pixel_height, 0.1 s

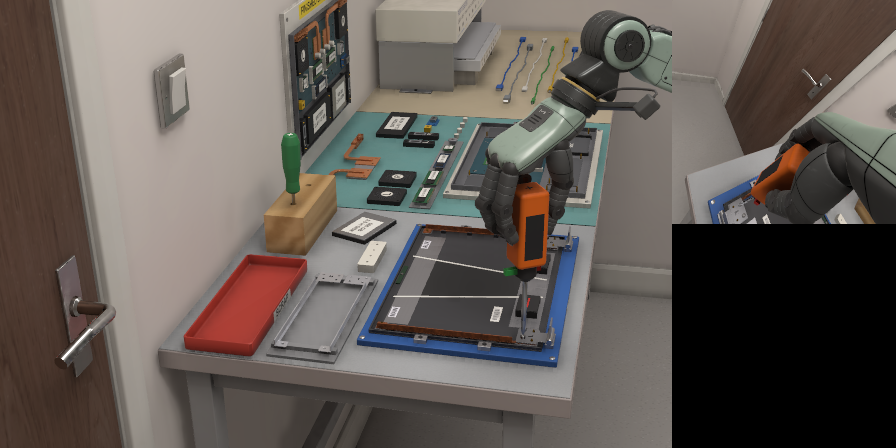R 225 575 1224, -2 100 0, -95 -2 -32, 35, tips 21 29 148, 31 83 149, 9 83 150, -14 52 67. Base. Camera 753, -2 42 91, 100 5 0

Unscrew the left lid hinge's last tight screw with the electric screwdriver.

R526218188500500500485t505546481i497477492m498476490r500500500 B500500500
